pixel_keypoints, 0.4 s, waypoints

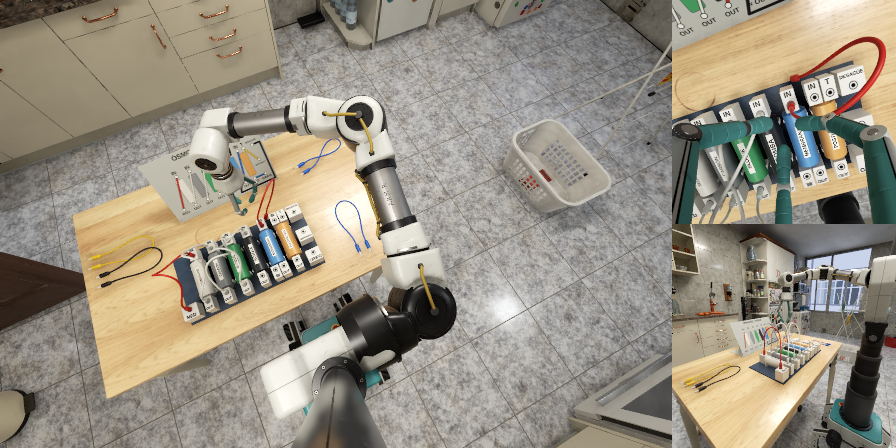R -292 -65 974, 0 35 94, 93 35 -14, 27, tips 0 -20 200, 17 10 200, -18 10 200. Base. Camera 1123, 0 -36 -93

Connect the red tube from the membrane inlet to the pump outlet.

R409422619414458594427462583t500500500i501500500m499501500 B500500500
